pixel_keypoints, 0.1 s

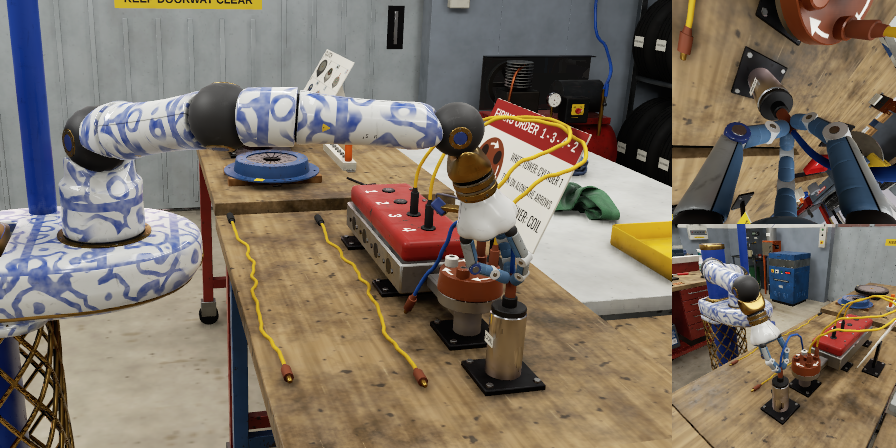R 256 79 1197, 36 83 42, 91 -41 4, 4, tips 0 -2 141, 12 10 147, -9 10 146. Base. Camera 1437, 2 -95 -31

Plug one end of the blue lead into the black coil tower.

R651493505666596505677589505t500496503i491491495m506492497 B500500500
